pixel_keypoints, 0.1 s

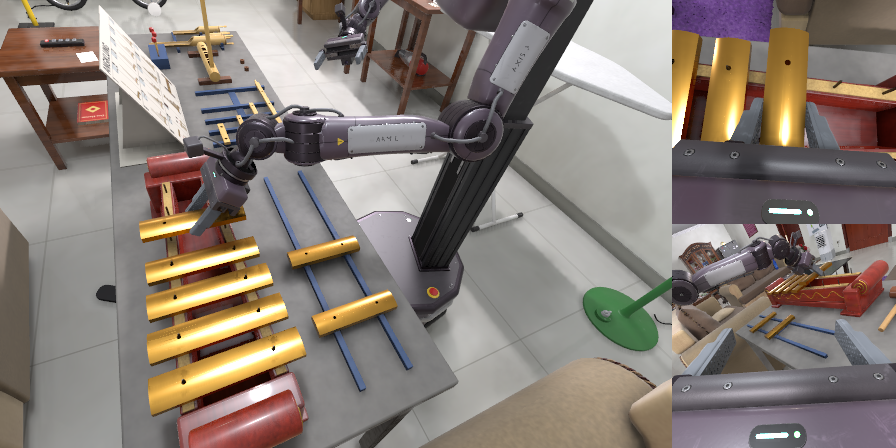R 3 -448 951, -25 74 -62, -94 -3 34, 110. L -266 -9 651, -66 67 34, -40 -70 59, 44. Base. Camera 1345, 11 -67 -73

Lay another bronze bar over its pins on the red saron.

R510230500 L397428508359481502364511511 B500500500
